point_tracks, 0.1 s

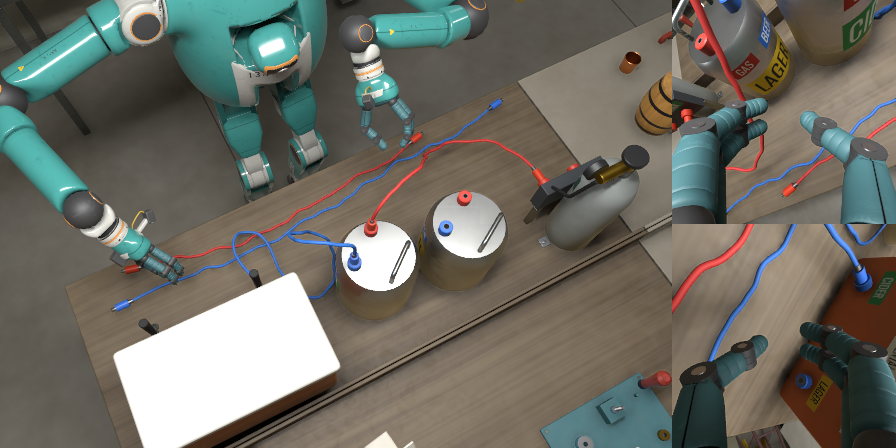R -361 108 1289, 52 57 63, 75 5 -66, 30, tips 0 -24 145, 12 23 146, -12 23 146. L 122 -177 1276, 34 85 41, -89 15 43, 30, tips 0 24 145, 12 -23 146, -12 -24 147. Base. Camera 2164, 0 -39 -92
0: (126.8, 242.3, 1.213)
1: (161.4, 271.8, 1.306)
2: (174.5, 274.2, 1.273)
3: (0.000, -0.024, 0.145)
4: (0.012, 0.023, 0.146)
5: (-0.012, 0.023, 0.146)
10: (374.2, 87.5, 1.227)
11: (381.0, 142.7, 1.287)
12: (403.0, 137.8, 1.265)
13: (0.000, 0.024, 0.145)
14: (0.012, -0.023, 0.146)
15: (-0.012, -0.024, 0.147)
base: (0.000, 0.000, 0.000)

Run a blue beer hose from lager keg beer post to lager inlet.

0: (120.6, 239.2, 1.212)
1: (151.4, 269.7, 1.307)
2: (164.6, 274.6, 1.275)
10: (392.1, 76.7, 1.243)
11: (395.1, 129.4, 1.315)
12: (416.7, 126.9, 1.291)
13: (0.000, 0.025, 0.145)
15: (-0.012, -0.023, 0.147)
